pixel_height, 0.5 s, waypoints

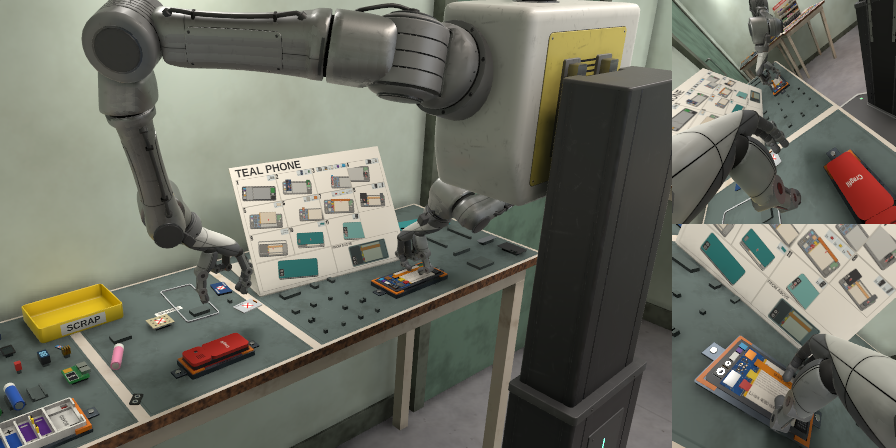R 203 675 1398, 9 99 -12, -62 15 77, 12, tips 16 30 122, 18 68 122, 7 47 80, -11 43 72. L -211 600 1136, 0 100 0, -77 0 -63, 63, tips 12 -11 134, 25 -91 135, 6 -90 135, -11 -43 72. Base. Camera 697, 1 37 93, 100 -2 0

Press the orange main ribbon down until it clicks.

R415274013499500498509t500499500i497518507m500500500r500500500 L223290097500500500501t500500500i500500500m500500500r500500500 B500500500
